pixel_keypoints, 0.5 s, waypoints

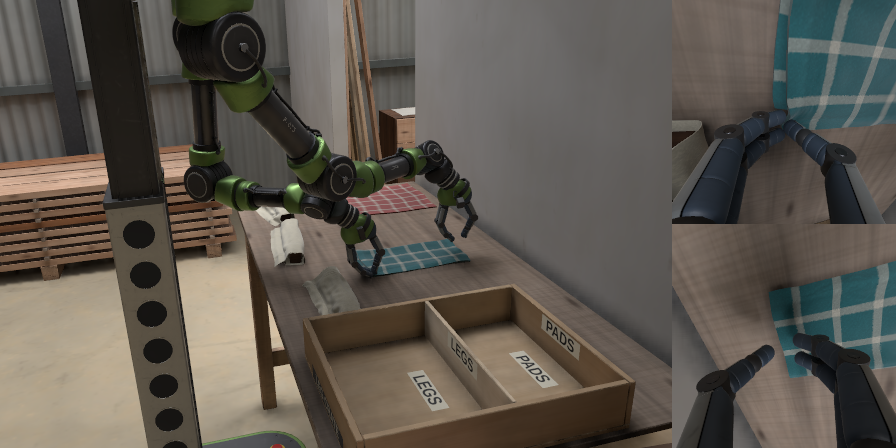R 327 26 1674, 13 93 36, -98 16 -6, 21, tips 0 -19 145, 12 18 146, -12 19 146. L 87 117 1585, 28 89 35, 93 -34 12, 0, tips 0 8 146, 12 -7 147, -12 -5 147. Base. Camera 685, -4 -94 -35

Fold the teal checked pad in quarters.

R616450500625512500614515500t500500500i500501500m500500500 L517507500535567500528571500t500492497i500506499m500507498 B500500500
